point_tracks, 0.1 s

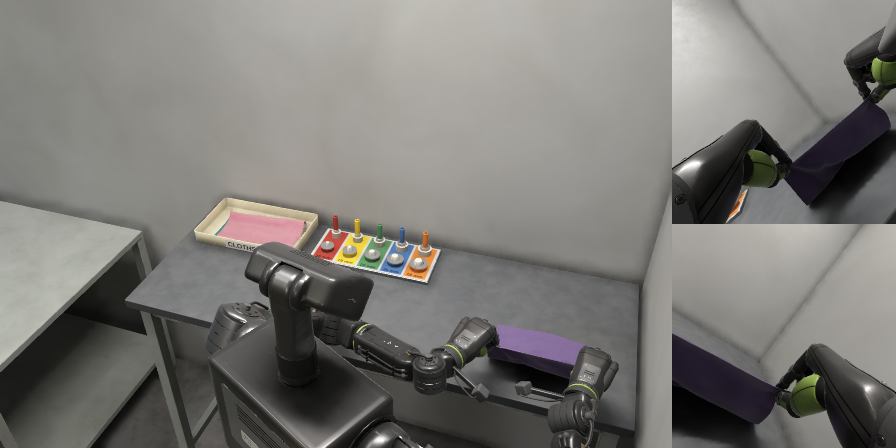R 539 301 1396, 42 22 88, 35 -93 6, 0, tips 13 36 124, 17 48 124, 7 45 63, -11 43 56, -22 42 51. L 351 264 1460, 54 26 80, -46 89 2, 0, tips 10 -42 124, 17 -50 125, 7 -45 62, -10 -43 56, -22 -42 51. Base. Camera 1172, -5 -82 -57
0: (583.9, 363.4, 1.290)
1: (587.5, 369.5, 1.395)
2: (590.7, 360.6, 1.396)
3: (0.013, 0.036, 0.124)
4: (0.017, 0.048, 0.124)
5: (0.007, 0.045, 0.063)
6: (-0.011, 0.043, 0.056)
7: (-0.022, 0.042, 0.051)
10: (472.8, 335.2, 1.364)
11: (491.0, 345.9, 1.460)
12: (495.2, 337.9, 1.459)
13: (0.010, -0.042, 0.124)
14: (0.017, -0.050, 0.125)
15: (0.007, -0.045, 0.062)
16: (-0.010, -0.043, 0.056)
17: (-0.022, -0.042, 0.051)
base: (0.000, 0.000, 0.000)

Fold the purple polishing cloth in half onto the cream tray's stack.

0: (584.9, 347.4, 1.292)
1: (587.7, 356.7, 1.397)
2: (590.9, 347.6, 1.399)
3: (0.017, 0.052, 0.119)
4: (0.020, 0.033, 0.119)
6: (-0.011, 0.044, 0.055)
10: (475.0, 320.5, 1.365)
11: (491.9, 333.9, 1.461)
12: (496.2, 325.9, 1.461)
13: (0.016, -0.057, 0.119)
14: (0.019, -0.034, 0.118)
